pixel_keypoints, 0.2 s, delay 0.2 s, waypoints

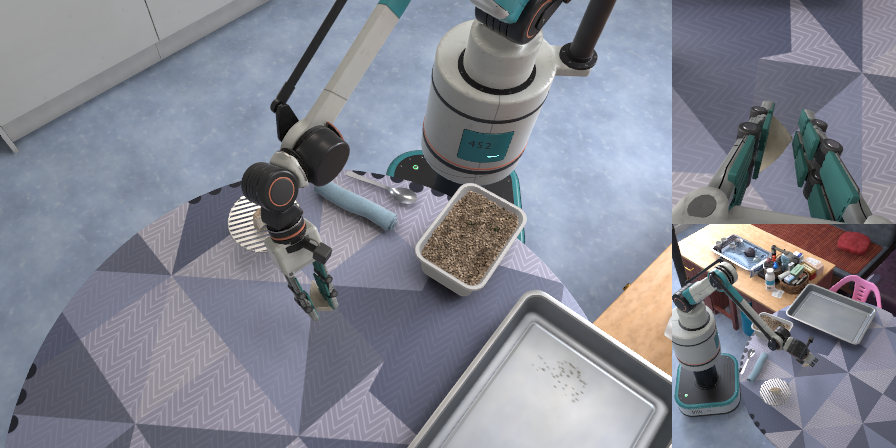R -34 141 1067, 29 80 52, -83 48 -28, 30. Camera 1110, -2 -51 -86

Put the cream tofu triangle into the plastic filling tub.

R511499512538568509518585511
